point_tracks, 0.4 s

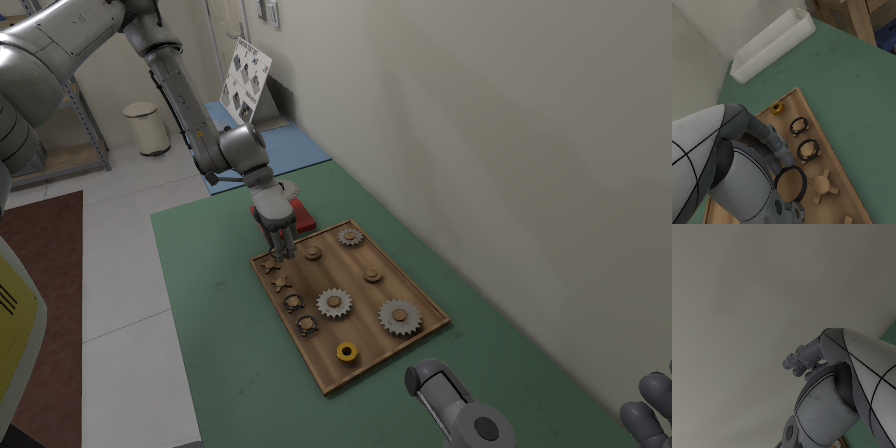R 98 66 145, -11 -61 78, 95 15 26, 104, tips 9 -10 133, 25 112 135, 7 113 135, -11 113 131. L -128 55 800, 6 79 62, -58 -47 66, 38, tips 14 -22 135, 25 -75 135, 7 -76 135, -11 -44 67. Base. Camera 654, -3 -77 -64
0: (1123.6, 1220.0, 0.051)
1: (443.3, 383.4, 0.129)
2: (688.9, 394.4, 0.161)
3: (0.009, -0.010, 0.133)
4: (0.025, 0.112, 0.135)
5: (0.007, 0.113, 0.135)
6: (-0.011, 0.113, 0.131)
10: (267.4, 203.2, 0.726)
11: (270.8, 241.2, 0.819)
12: (283.3, 254.8, 0.781)
13: (0.014, -0.022, 0.135)
14: (0.025, -0.075, 0.135)
15: (0.007, -0.076, 0.135)
16: (-0.011, -0.044, 0.067)
base: (0.000, 0.000, 0.000)

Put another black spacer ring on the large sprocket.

0: (1112.6, 1205.3, 0.051)
1: (440.8, 380.0, 0.129)
2: (686.6, 391.5, 0.161)
10: (264.4, 173.1, 0.746)
11: (268.5, 215.0, 0.834)
12: (279.2, 223.2, 0.808)
13: (0.015, -0.026, 0.134)
14: (0.026, -0.074, 0.136)
15: (0.007, -0.074, 0.135)
